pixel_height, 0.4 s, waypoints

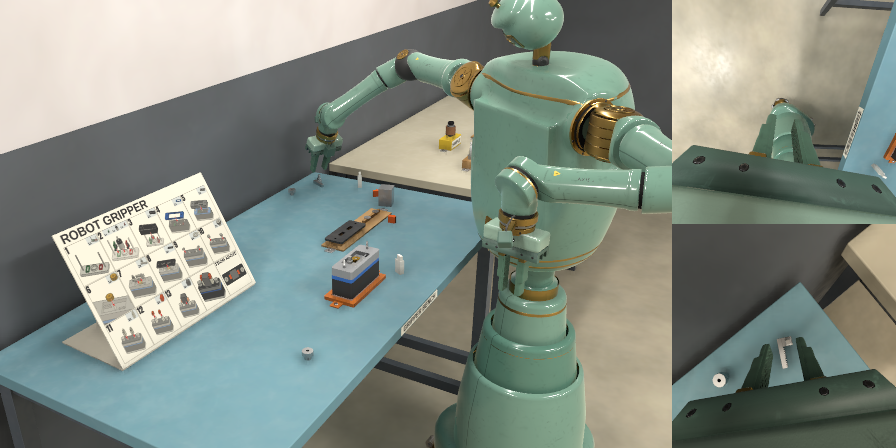R -71 785 2209, -21 92 33, 83 -1 56, 34. L 318 659 1166, -1 100 0, -76 0 65, 23. Base. Camera 845, -1 41 91, 100 2 0

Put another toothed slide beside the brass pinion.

R318175024500501500500 L510285187 B500500500
